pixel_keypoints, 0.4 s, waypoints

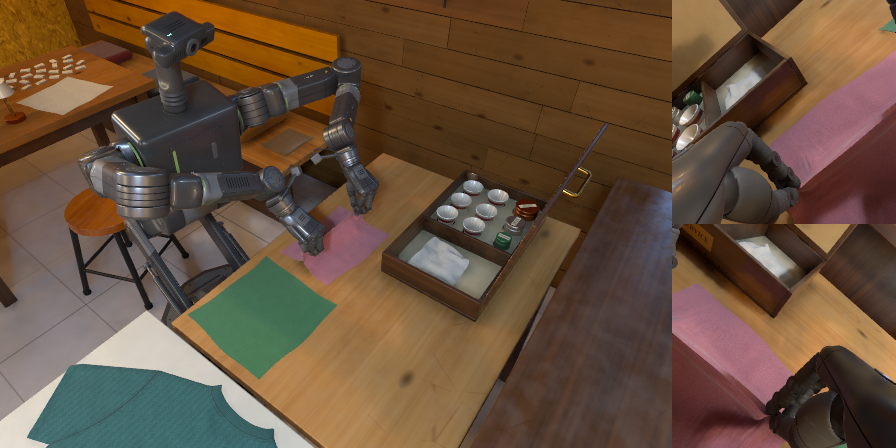R -61 65 1207, 6 71 70, 86 32 -39, 0, tips 14 37 124, 24 47 125, 4 49 124, -10 43 56, -22 42 51. L 64 -39 1319, -2 78 63, -67 -48 57, 0, tips 15 -39 124, 22 -49 125, 8 -50 124, -10 -43 56, -22 -41 51. Base. Camera 899, -2 -75 -67

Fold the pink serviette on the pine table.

R463455476464505478470509478t505528487i495487494m502490494r500500500l500500500 L516397480512448482516453482t504471487i497515494m497511493r500500500l501501501 B500500500
